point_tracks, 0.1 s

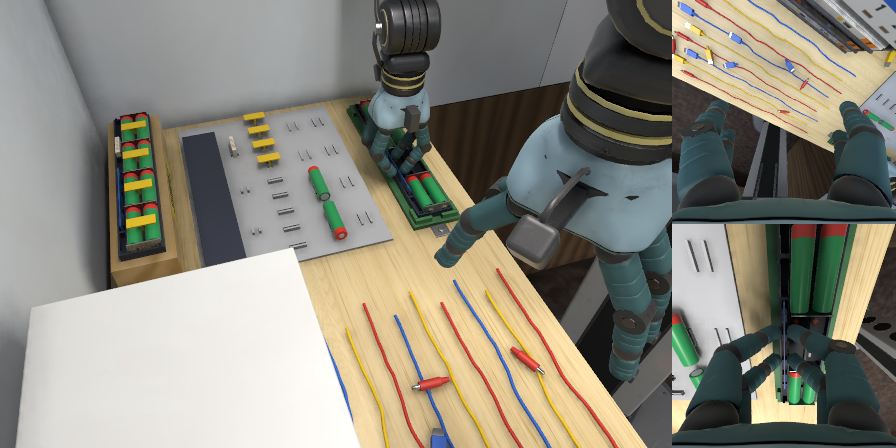R 91 -100 823, 0 69 72, 95 -22 21, 6, tips 19 -11 131, 19 11 131, -19 11 131, -19 -11 131. L 144 44 363, 0 69 73, -73 -49 47, 112, tips 19 66 131, 19 -66 131, -19 -66 131, -19 66 131. Base. Camera 561, 0 -69 -73
0: (400.1, 93.3, 0.736)
1: (385.3, 161.0, 0.820)
2: (400.4, 157.9, 0.826)
3: (0.019, -0.011, 0.131)
4: (0.019, 0.011, 0.131)
5: (-0.019, 0.011, 0.131)
6: (-0.019, -0.011, 0.131)
10: (607.3, 149.8, 0.276)
11: (461.7, 237.9, 0.394)
12: (636.8, 342.4, 0.333)
13: (0.019, 0.066, 0.131)
14: (0.019, -0.066, 0.131)
15: (-0.019, -0.066, 0.131)
16: (-0.019, 0.066, 0.131)
base: (0.000, 0.000, 0.000)

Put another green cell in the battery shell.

0: (400.0, 93.5, 0.736)
1: (383.9, 161.4, 0.820)
2: (401.7, 157.7, 0.826)
3: (0.019, -0.013, 0.131)
4: (0.019, 0.013, 0.131)
5: (-0.019, 0.013, 0.131)
6: (-0.019, -0.013, 0.131)
10: (607.6, 149.9, 0.276)
11: (461.8, 238.0, 0.394)
12: (637.0, 342.6, 0.332)
